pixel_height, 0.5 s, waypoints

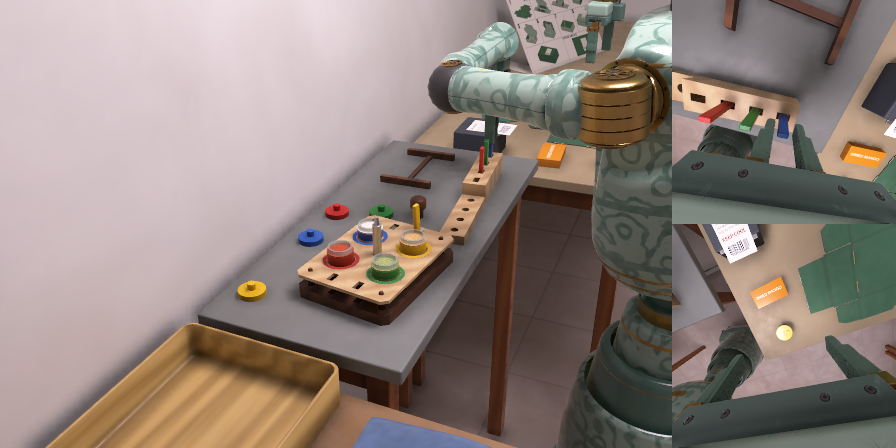R 601 481 1704, 0 100 0, 57 0 82, 110. L 318 610 1522, 0 100 0, 38 0 92, 26. Base. Camera 705, -3 47 88, 100 5 0

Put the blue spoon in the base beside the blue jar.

R598050224 L490136093500500500484 B500500500
